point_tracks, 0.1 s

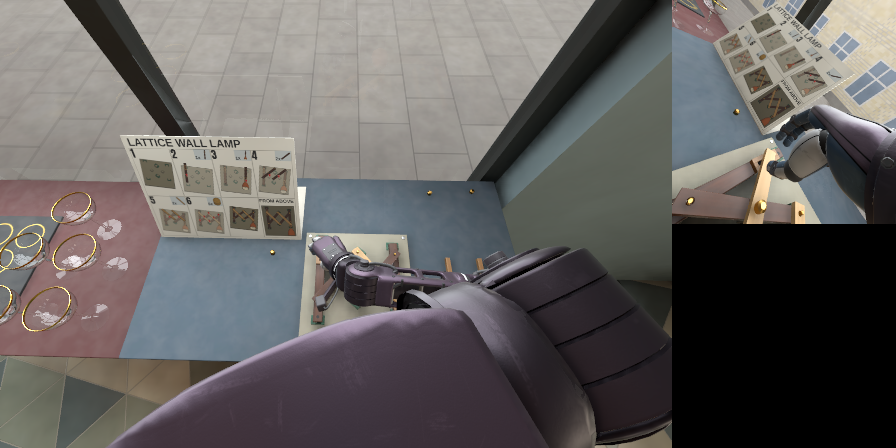R -37 84 665, -14 30 94, -51 -84 19, 28, tips 13 19 105, 20 60 105, 6 60 105, -8 34 56, -18 33 50. Base. Head -22 63. Camera 749, 0 -45 -89
0: (325.0, 246.5, 0.552)
1: (324.8, 265.8, 0.660)
2: (315.0, 248.7, 0.670)
3: (0.013, 0.019, 0.105)
4: (0.020, 0.060, 0.105)
5: (0.006, 0.060, 0.105)
6: (-0.008, 0.034, 0.056)
7: (-0.018, 0.033, 0.050)
base: (0.000, 0.000, 0.000)
head: (-0.390, 1.098)

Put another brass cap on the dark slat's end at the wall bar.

0: (299.8, 238.4, 0.558)
1: (299.1, 256.8, 0.668)
2: (292.0, 238.7, 0.675)
3: (0.013, 0.019, 0.104)
7: (-0.018, 0.033, 0.049)
